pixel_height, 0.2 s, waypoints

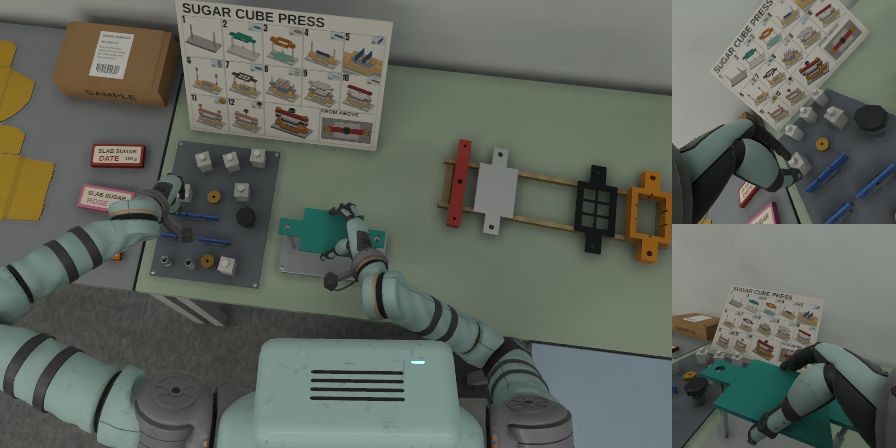R -10 1080 317, -58 77 26, 23 -15 96, 76, tips 13 -9 104, 18 76 106, 3 83 106. L -306 1114 388, 0 100 0, -12 0 -99, 6, tips 13 -26 104, 13 -53 105, 5 -36 62. Base. Camera 1234, 0 96 29, 100 0 0

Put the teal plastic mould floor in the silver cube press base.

R330232142500499497485t501534503i499476497m500483500 L179201120500500500501t500500500i500500500m500500500 B500500500
